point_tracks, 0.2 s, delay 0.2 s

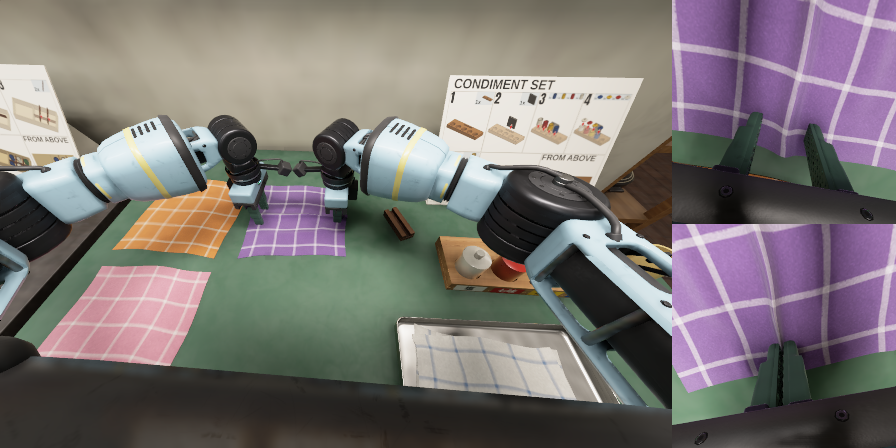R 4 -20 577, 1 61 79, 6 -79 61, 2. L -195 -29 584, 0 61 79, -6 79 -61, 42. Base. Head 4 52. Camera 456, 0 -62 -79
0: (336.4, 179.7, 0.482)
1: (336.3, 218.7, 0.570)
2: (336.7, 212.1, 0.583)
10: (246.0, 175.8, 0.490)
11: (257.1, 220.9, 0.565)
12: (263.3, 203.1, 0.603)
base: (0.000, 0.000, 0.000)
head: (0.069, 0.909)

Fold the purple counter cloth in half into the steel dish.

0: (336.6, 180.3, 0.484)
1: (336.3, 219.3, 0.571)
2: (336.8, 212.4, 0.585)
10: (246.4, 176.2, 0.492)
11: (257.4, 220.9, 0.568)
12: (263.4, 204.0, 0.604)
